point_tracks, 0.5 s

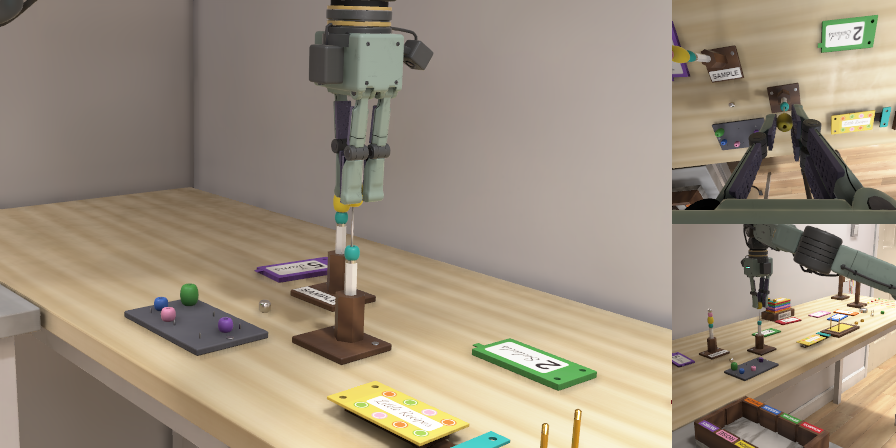R 18 -42 933, -3 97 23, 53 21 -82, 18. Camera 343, 3 -97 -23
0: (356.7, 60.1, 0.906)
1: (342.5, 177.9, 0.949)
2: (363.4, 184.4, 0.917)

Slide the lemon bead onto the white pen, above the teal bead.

0: (355.9, 89.5, 0.912)
1: (342.7, 205.4, 0.954)
2: (361.9, 212.2, 0.925)
